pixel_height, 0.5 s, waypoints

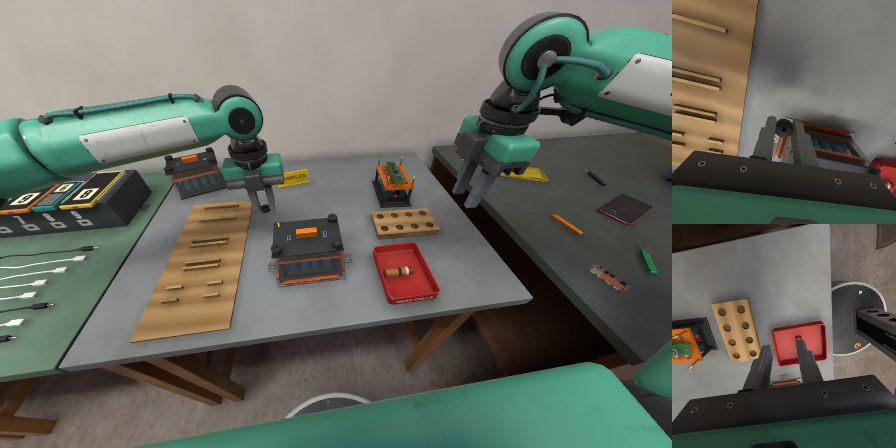R 240 252 331, 0 100 0, 15 0 -99, 31. L -166 342 400, 0 100 1, 98 0 21, 21. Base. Head -8 45. Camera 457, 0 71 71, 100 0 0

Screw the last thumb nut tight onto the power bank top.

R465193204500500500500 L271203161500389499479 B500500500 E501500
